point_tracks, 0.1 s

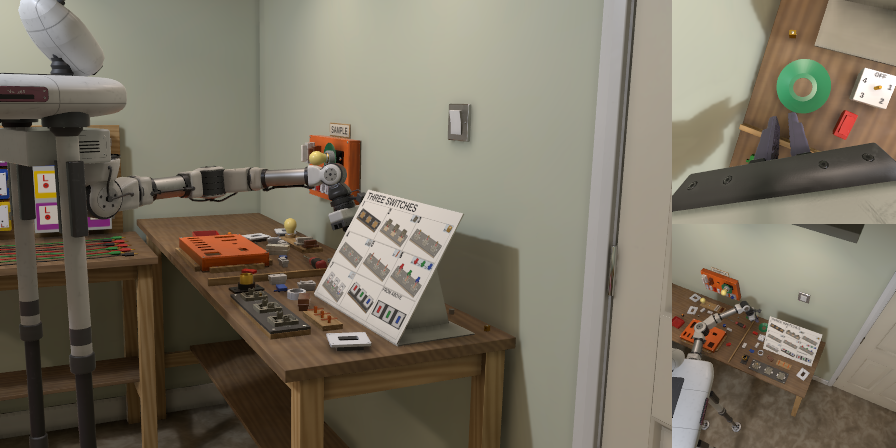R 64 73 2057, 32 95 -3, -58 16 -80, 14. Base. Camera 1348, 1 -99 -17
0: (344.1, 208.4, 2.061)
1: (361.0, 247.7, 2.071)
2: (354.2, 250.0, 2.044)
base: (0.000, 0.000, 0.000)

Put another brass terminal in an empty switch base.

0: (359.6, 211.0, 2.030)
1: (378.8, 250.1, 2.037)
2: (371.2, 253.0, 2.013)
